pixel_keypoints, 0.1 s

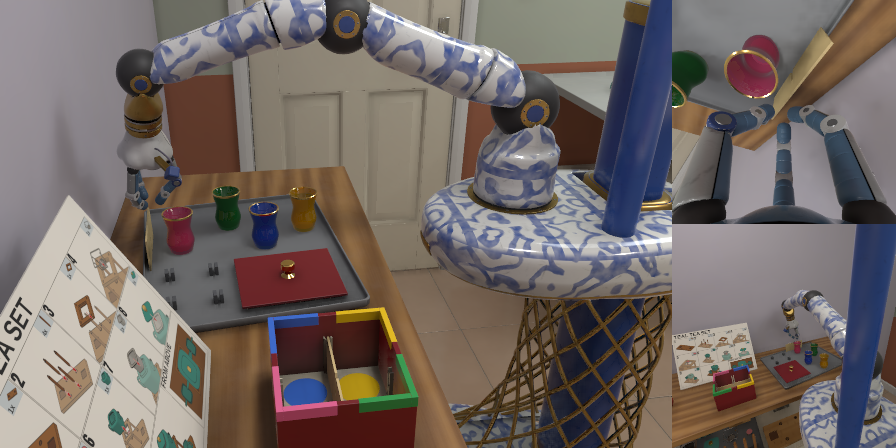R -344 -48 1130, -16 74 65, -97 2 -26, 16, tips 0 -21 146, 12 7 147, -12 7 146. Base. Camera 584, 0 -89 -46

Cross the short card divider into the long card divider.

R306378513320458513296458512t500499500i500500500m500500501 B500500500
